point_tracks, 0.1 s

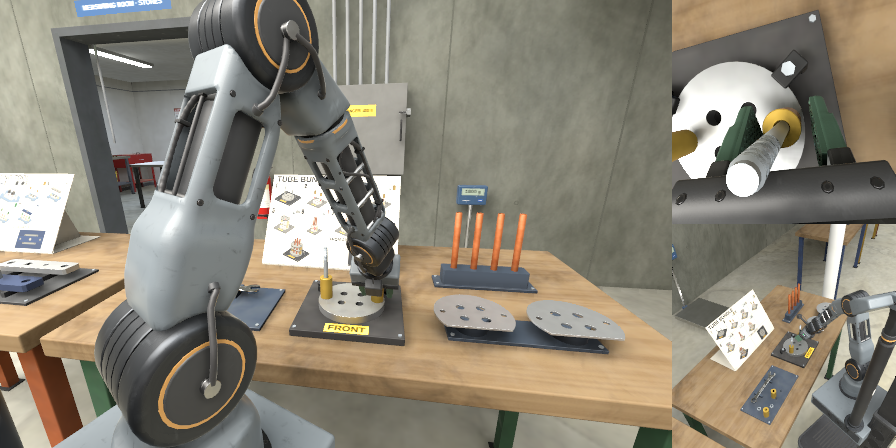R 91 139 677, 15 60 79, 97 5 -22, 44. Base. Camera 392, -1 -96 -28
0: (373.3, 258.4, 0.583)
1: (361.7, 284.4, 0.685)
2: (390.8, 287.1, 0.670)
base: (0.000, 0.000, 0.000)

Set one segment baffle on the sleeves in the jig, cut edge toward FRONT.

0: (373.4, 256.9, 0.580)
1: (361.6, 283.2, 0.681)
2: (390.9, 285.9, 0.667)
base: (0.000, 0.000, -0.001)
